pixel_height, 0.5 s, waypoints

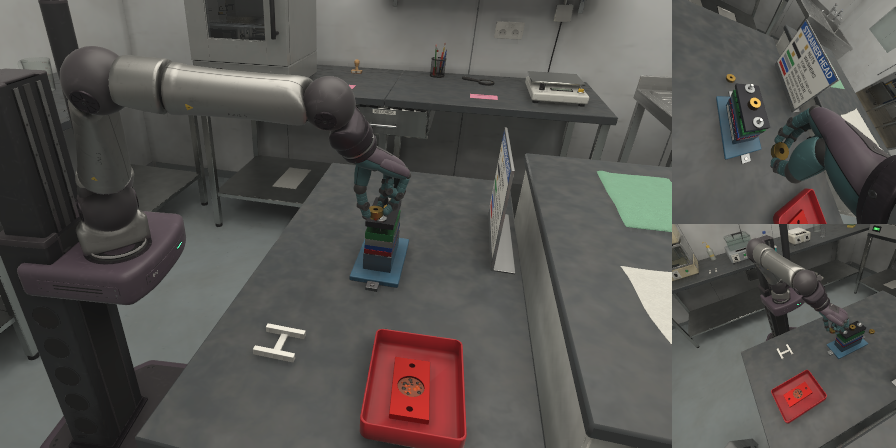R 79 391 755, 0 100 -1, 84 0 54, 21, tips 15 24 124, 24 60 125, 6 60 125, -10 42 56, -22 42 51. Base. Camera 573, 1 49 87, 100 -1 0

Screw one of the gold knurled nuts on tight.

R381198170500451500486t502517495i498489496m500492496r500500500l501500501 B500500500
